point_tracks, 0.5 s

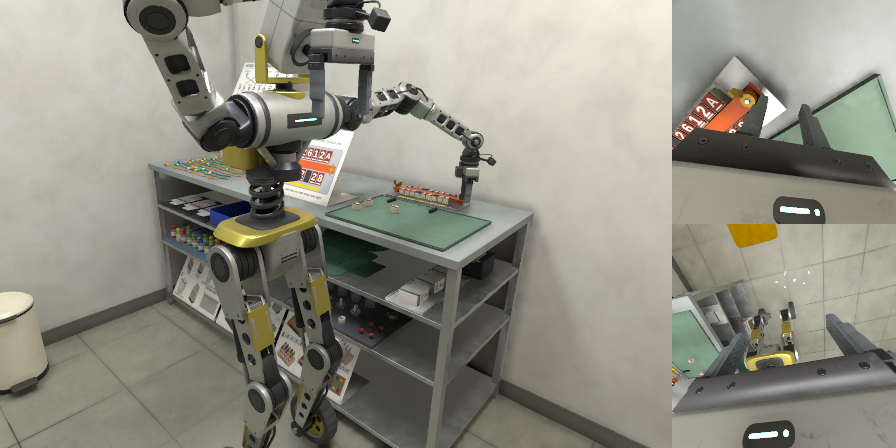R 10 -196 726, -2 94 34, -64 24 -73, 110. L 472 -96 1557, -2 94 34, -5 34 -94, 44. Base. Camera 1326, 2 -94 -34
0: (343.0, 31.1, 0.686)
1: (363.7, 106.4, 0.773)
2: (315.2, 110.0, 0.679)
10: (468.4, 164.3, 1.517)
11: (466.4, 199.2, 1.527)
12: (462.3, 194.3, 1.587)
base: (0.000, 0.000, 0.000)

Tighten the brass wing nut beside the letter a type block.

0: (342.8, 31.0, 0.686)
1: (363.6, 106.3, 0.773)
2: (315.0, 109.9, 0.679)
10: (461.2, 162.0, 1.550)
11: (459.2, 196.2, 1.560)
12: (455.4, 191.6, 1.620)
